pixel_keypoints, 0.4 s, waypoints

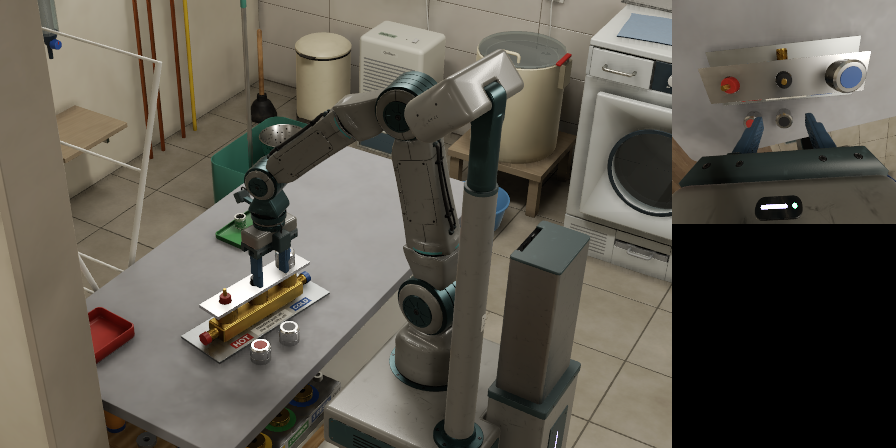R -131 100 2117, 0 84 55, 69 -40 61, 60. Base. Camera 1387, 0 -84 -55

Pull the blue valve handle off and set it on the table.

R446451538433536537461513536 B500500500
